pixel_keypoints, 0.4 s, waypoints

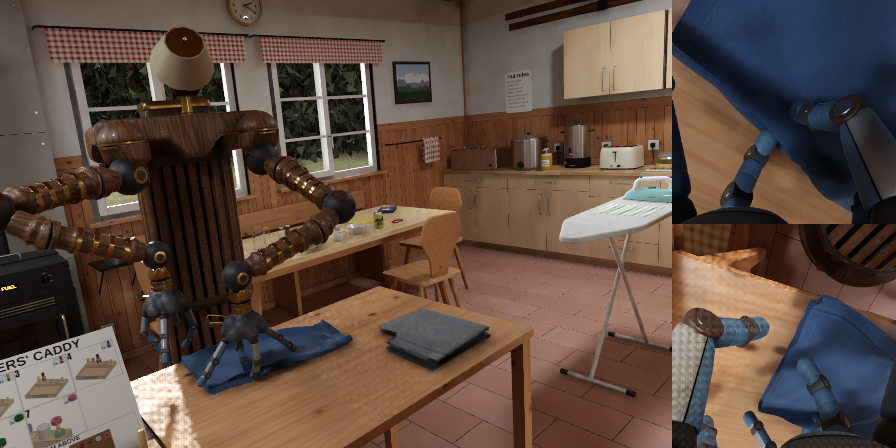R -495 366 1475, 10 98 19, 97 -14 19, 50, tips 0 -35 179, 146 0 158, 0 35 179, -146 0 157. L -248 419 1403, 9 98 19, -56 -11 82, 25, tips 0 22 179, 143 0 160, 0 -23 179, -145 0 158. Base. Camera 1481, -10 -98 -20

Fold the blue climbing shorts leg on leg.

R330623500327682501347675499i500500500m500500500r500500500 L409658498412714493417719502t500492499i503500497m500506500r500500500 B500500500
